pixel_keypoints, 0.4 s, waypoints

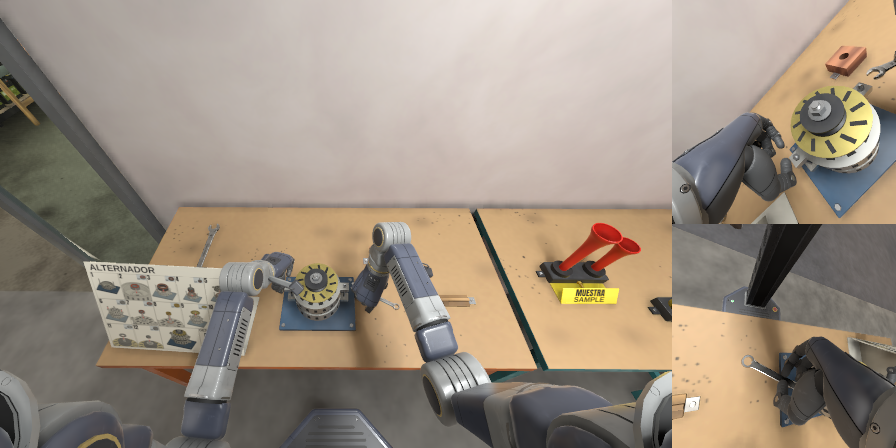R 110 208 759, 15 39 91, -52 81 -26, 1, tips 18 34 107, 19 54 108, 6 45 62, -10 43 56, -22 42 50. L -142 162 763, 0 64 77, -27 74 -62, 8, tips 18 -31 106, 18 -64 108, 6 -44 74, -10 -41 66, -22 -39 60. Base. Head 0 50. Camera 838, 0 -64 -77

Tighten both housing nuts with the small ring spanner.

R534598502537605501535610504t501507495i500496498m500500500r500500500l500500500 L443549500t500500500i500500500m500500500r500500500l500500500 B500500500
